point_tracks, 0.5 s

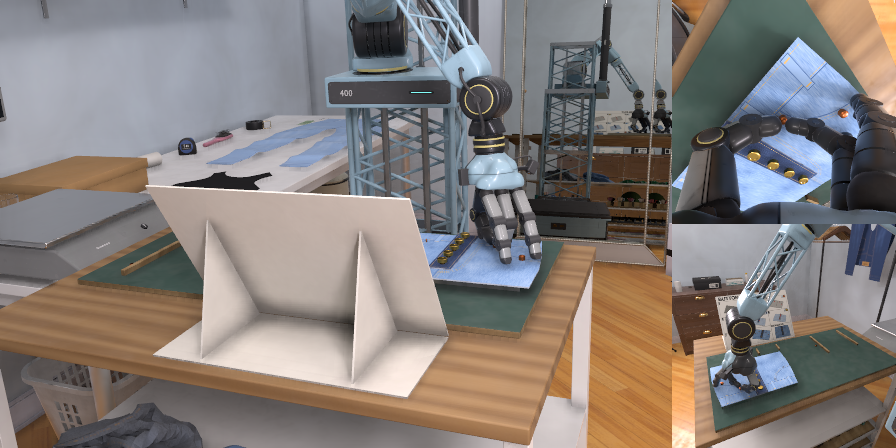R 308 37 1456, 10 98 17, 27 14 -95, 4, tips 0 -15 158, 30 94 177, 0 12 161, -30 95 176. Base. Camera 520, -7 -95 -29
0: (490.5, 180.5, 1.435)
1: (491.7, 241.0, 1.467)
2: (497.4, 243.0, 1.445)
3: (0.000, -0.015, 0.158)
4: (0.030, 0.094, 0.177)
5: (0.000, 0.012, 0.161)
6: (-0.030, 0.095, 0.176)
base: (0.000, 0.000, 0.000)

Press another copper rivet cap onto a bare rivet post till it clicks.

0: (490.0, 180.6, 1.436)
1: (490.1, 240.7, 1.472)
2: (498.2, 243.5, 1.440)
3: (0.000, -0.020, 0.158)
4: (0.030, 0.113, 0.166)
5: (0.000, 0.017, 0.161)
6: (-0.030, 0.115, 0.165)
